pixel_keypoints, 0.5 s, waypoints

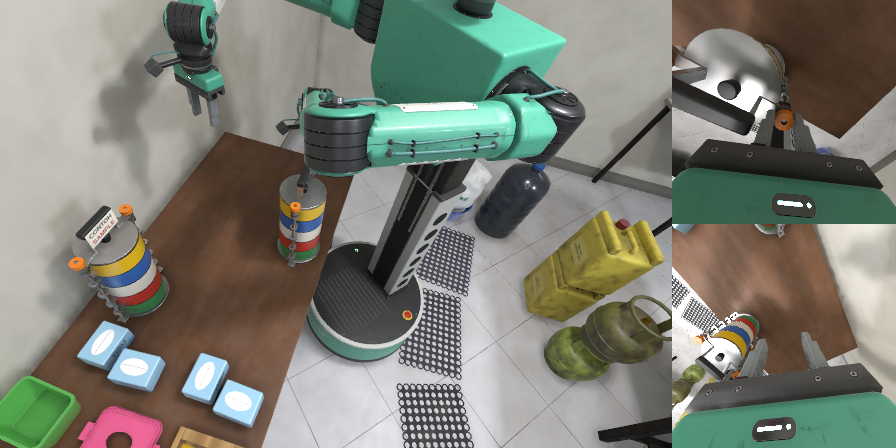R -320 -266 839, -14 62 77, -80 -52 28, 50. L -70 -170 1007, -13 61 78, -11 -79 60, 27. Base. Camera 1747, 13 -61 -78

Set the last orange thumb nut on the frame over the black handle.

R361266500 L479363500481410494470415506
